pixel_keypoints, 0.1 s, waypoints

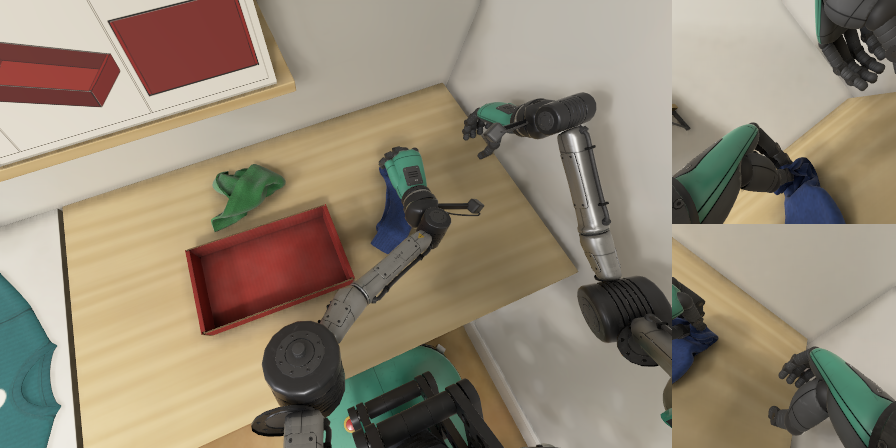R 319 -182 714, 1 40 91, -32 -87 39, 42, tips 15 19 124, 21 75 126, 4 76 125, -13 76 121, -28 77 109. L 149 -141 735, -13 -25 96, 16 95 27, 0, tips 13 -38 126, 20 -51 126, 4 -53 127, -13 -47 121, -28 -49 109. Base. Camera 676, 0 -38 -93

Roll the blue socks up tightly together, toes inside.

R662322499644397498630364502t500500500i500501500m500501500l500500500 L581428504562421501562409500t505471489i500517493m501509496r500500500l500499500 B500499500
